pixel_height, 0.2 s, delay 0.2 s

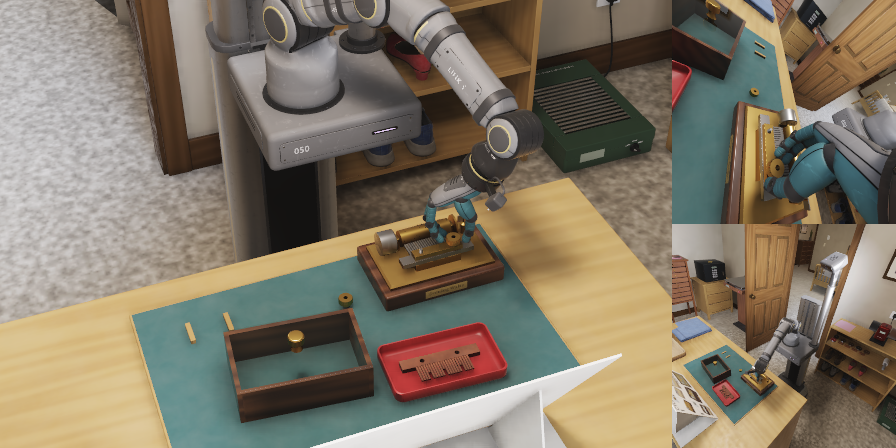R 143 1127 1295, 13 99 -5, -91 14 38, 26, tips 12 20 104, 20 59 105, 5 59 105. Base. Camera 1221, -2 65 76, 100 3 0

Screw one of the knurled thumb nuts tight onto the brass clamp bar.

R452234096500472500502t500498500i500501500m500501500
